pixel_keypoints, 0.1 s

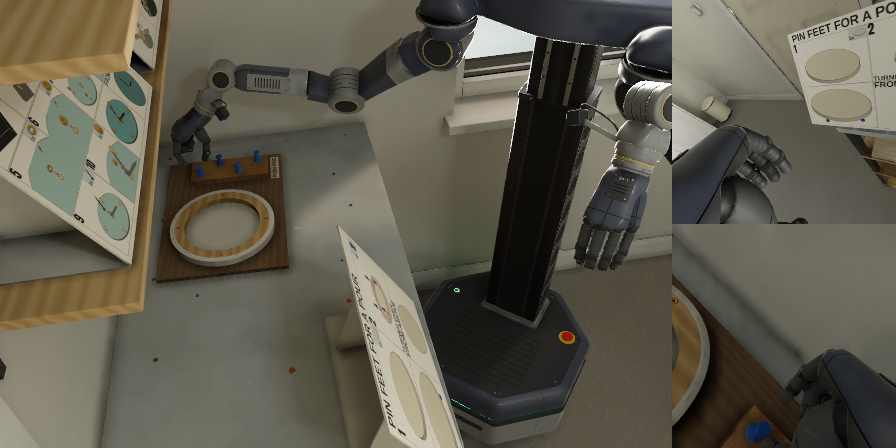R -362 -166 1657, 5 72 69, -95 26 -20, 21, tips 15 21 124, 16 72 125, 6 43 75, -10 41 66, -22 39 60. L 409 36 1040, 5 72 69, 55 -60 58, 45, tips 15 -17 124, 21 -77 125, 4 -77 125, -13 -77 121, -27 -79 109. Base. Camera 1088, -5 -72 -69

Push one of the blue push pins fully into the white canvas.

R348344500365400499353405500t500500500i500500500m500500500r500500500l500501500 L770448500757515499746550501t500500500i500500500m500501500l500500500 B500500500
